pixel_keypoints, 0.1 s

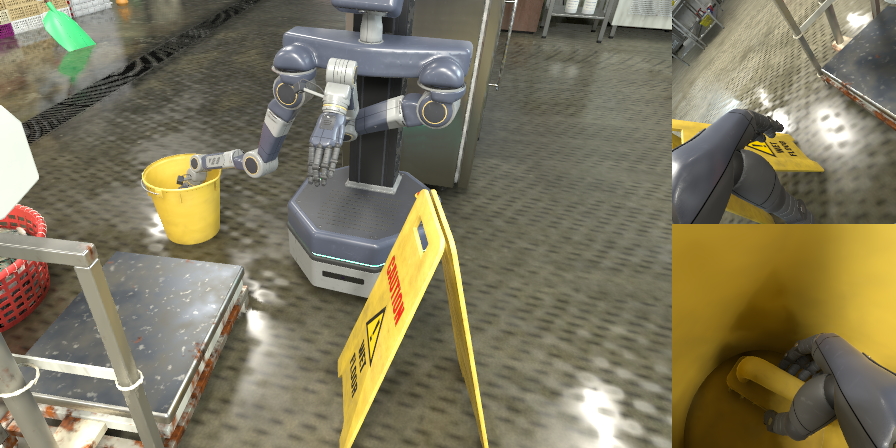R -594 -35 1870, 6 94 35, -93 -8 36, 52, tips 14 13 124, 21 81 125, 4 80 125, -12 81 122, -27 83 109. L -37 -137 1194, -1 82 57, 31 -54 78, 96, tips 15 12 123, 21 -106 124, 4 -106 125, -13 -107 122, -28 -104 102. Camera 1108, 1 -82 -57

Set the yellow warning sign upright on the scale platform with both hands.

R343440499357485498340483500t500500500i500500500m500500500r500500500l500500500 L484347498492400498476431498
